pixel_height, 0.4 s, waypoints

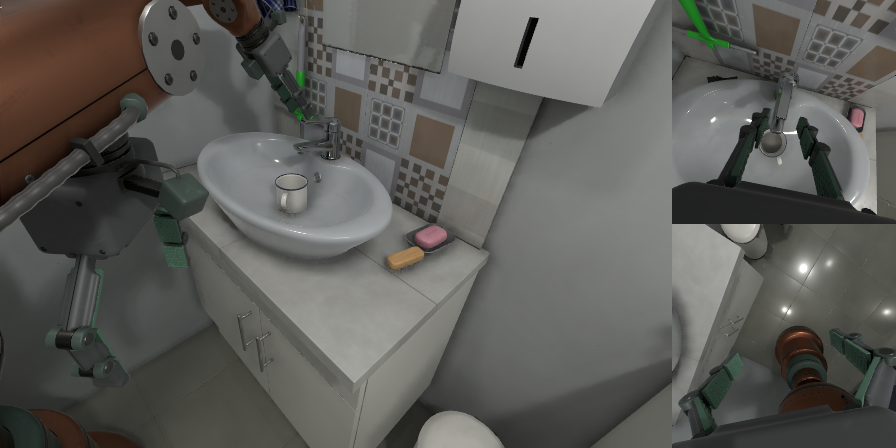R -181 302 231, 0 100 0, -2 0 -100, 138. L -76 259 811, 41 82 40, 69 0 -72, 48. Camera 553, 3 60 80, 100 -5 0

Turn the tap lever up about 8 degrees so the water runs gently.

R152312251 L305117262501500499490
